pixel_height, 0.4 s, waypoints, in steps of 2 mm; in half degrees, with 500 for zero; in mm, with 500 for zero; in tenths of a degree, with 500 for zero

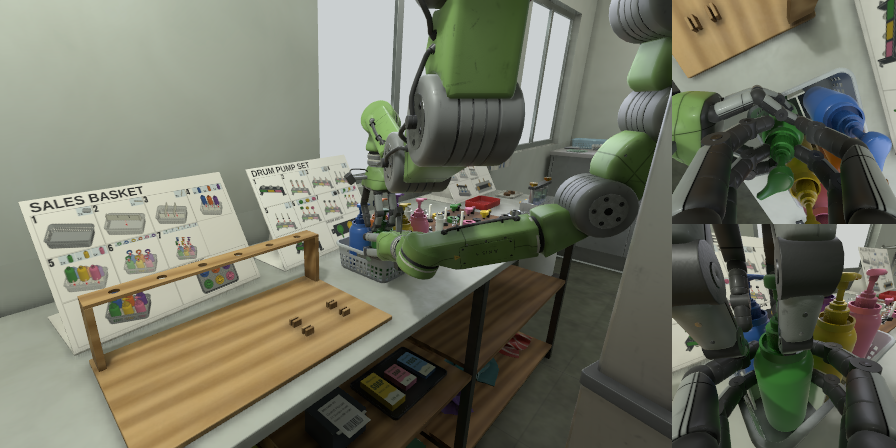R 122 338 891, -16 25 96, 99 0 17, 46, tips 19 -31 145, 18 31 146, -18 34 146, -18 -34 146. L 106 289 886, 0 100 -1, -33 1 94, 22, tips 18 19 147, 18 -19 146, -18 -22 147, -18 18 147. Base. Camera 1276, 0 31 95, 100 0 0

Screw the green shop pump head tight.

R382241468500500500486t499523493i500466488m500463487r500537487 L376221493501589500499t500500500i500500500m500513496r500492497 B500500500
